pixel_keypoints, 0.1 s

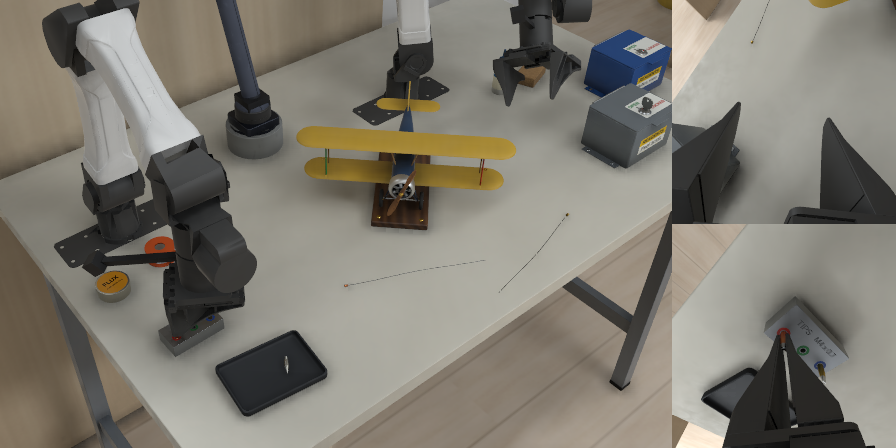R -213 139 1092, 0 75 66, -14 -65 75, 5. L 328 -217 1390, 1 99 -10, -83 7 56, 75. Camera 1665, 0 -75 -66

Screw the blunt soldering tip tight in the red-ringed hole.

R329557500338662501344646498 L688206500
